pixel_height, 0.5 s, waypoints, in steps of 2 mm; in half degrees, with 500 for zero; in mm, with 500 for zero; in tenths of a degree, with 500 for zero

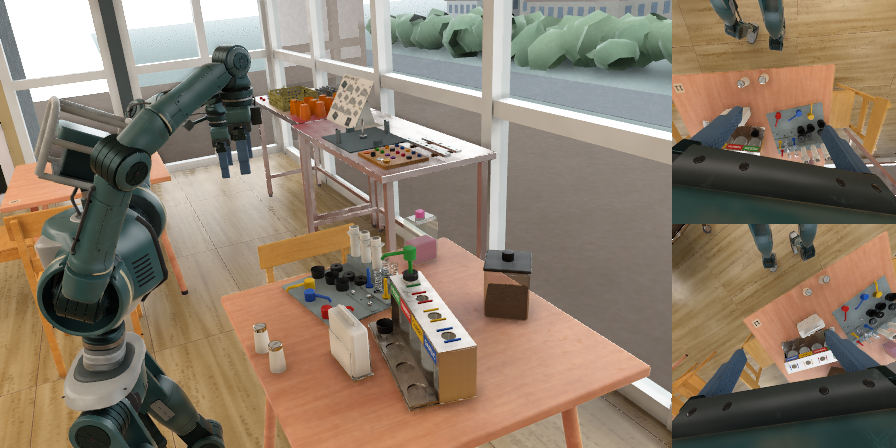R -221 337 1205, 0 100 0, -10 0 100, 110. L -341 450 1553, 0 100 0, -10 0 99, 110. Base. Camera 1804, -3 38 92, 100 8 0

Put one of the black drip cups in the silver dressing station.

R246160733500500500500 L227166677500500500500 B621450345
